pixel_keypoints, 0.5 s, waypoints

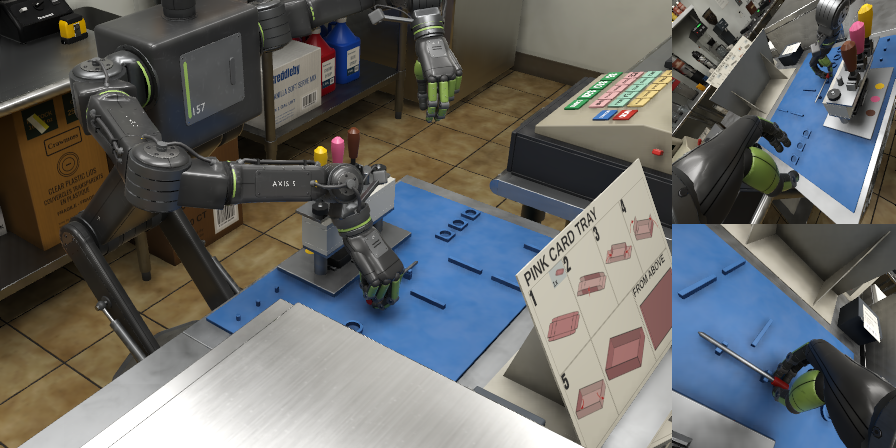R 68 126 1413, -14 77 63, 78 48 -41, 9, tips 15 33 124, 24 57 126, 6 57 125, -10 40 61, -21 39 55. L 184 -227 1609, -1 84 55, -30 -52 80, 37, tips 15 -21 124, 24 -73 126, 6 -73 125, -10 -40 66, -22 -39 59. Base. Camera 908, 0 -84 -55

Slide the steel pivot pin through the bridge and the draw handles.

R538475471523556470533563472t502520493i498489496m499491496r500501496l500500497 L595242500587320499596336502t500500500m500500500r500500500l500500500
